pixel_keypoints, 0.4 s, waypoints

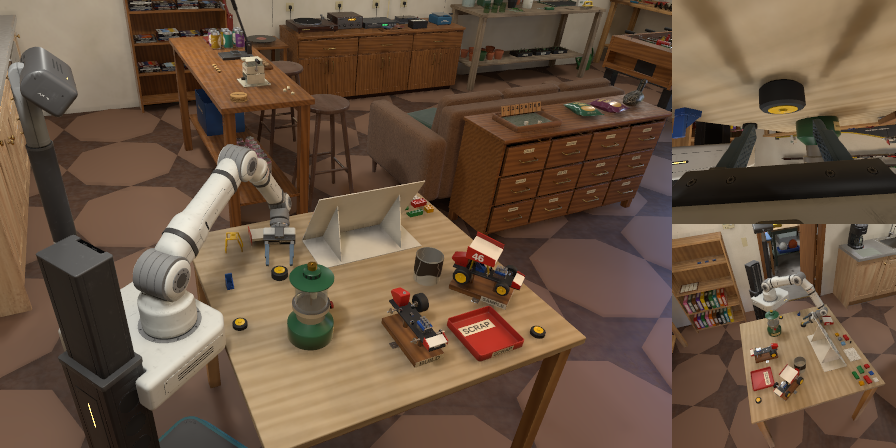R -195 131 1800, 3 92 -39, 100 0 8, 70. Base. Camera 1148, 5 -84 -54

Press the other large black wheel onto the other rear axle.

R444521511 B500500500
